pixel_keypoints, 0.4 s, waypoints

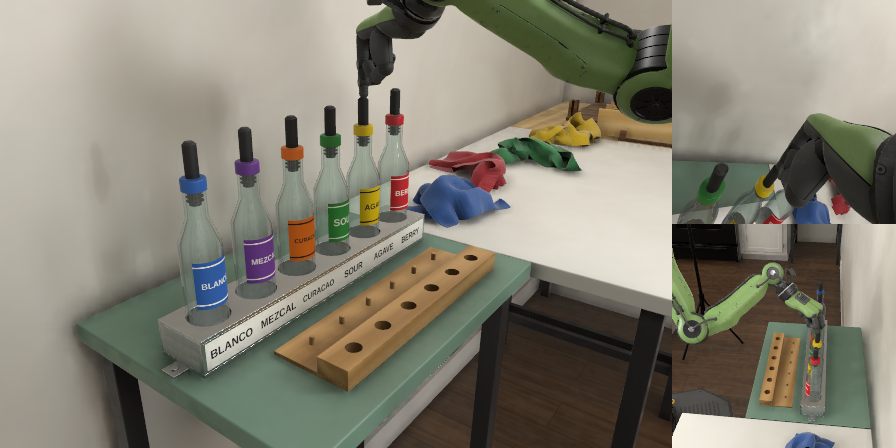R 44 -196 841, -16 82 55, -35 -57 75, 0, tips 21 44 81, 17 49 125, 6 43 75, -10 41 67. Base. Camera 1237, -1 -92 -38

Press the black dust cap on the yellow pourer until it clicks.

R543159500532290498526283499t500500500i501493498m500500501r500500500 B500500500
